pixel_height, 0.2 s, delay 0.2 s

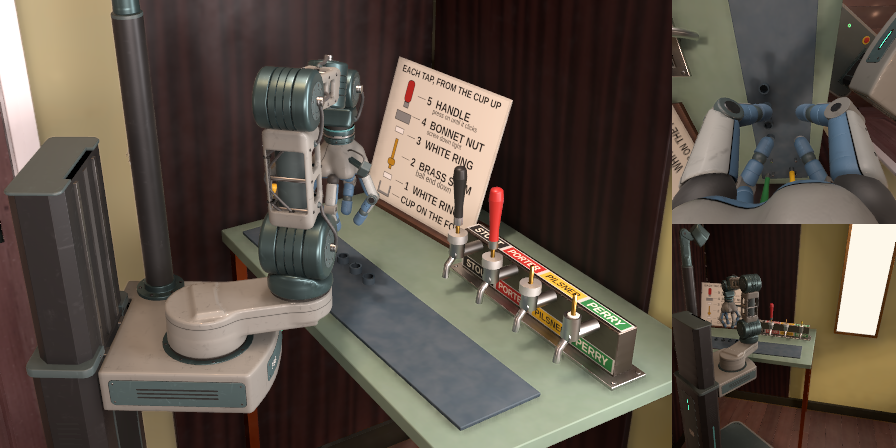R -7 848 1657, 1 100 -1, -96 1 29, 49, tips 0 -34 158, 34 0 157, 0 34 157, -34 0 157. Base. Camera 1011, -1 46 89, 100 2 0

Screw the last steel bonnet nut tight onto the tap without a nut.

R312213138500491501501t500500500i500500500m500500500r500500500 B500500500
